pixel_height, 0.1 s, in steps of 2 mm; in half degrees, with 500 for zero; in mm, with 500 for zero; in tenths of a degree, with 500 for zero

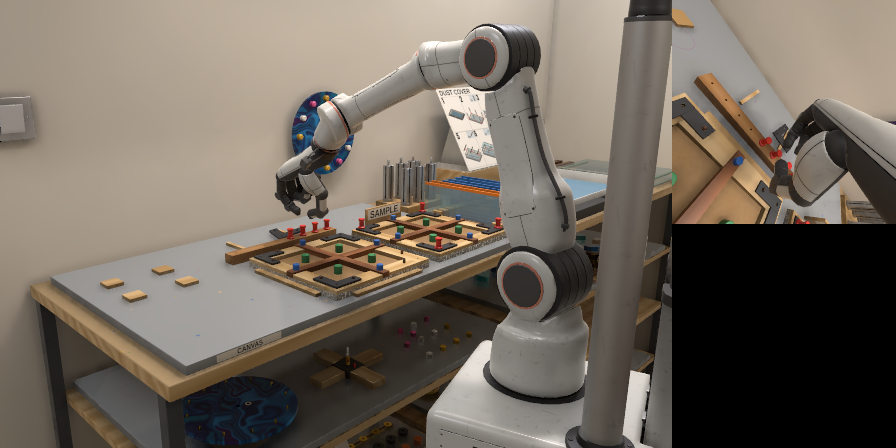R -76 375 1456, 14 96 25, -79 -5 61, 11, tips 25 43 155, 25 90 157, 9 62 105, -14 57 94, -31 56 85. Base. Camera 1312, 0 26 96, 100 1 0

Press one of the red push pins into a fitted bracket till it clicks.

R303220460505511498501t500500500i500500500m500500500r500500500l501500500 B500500500
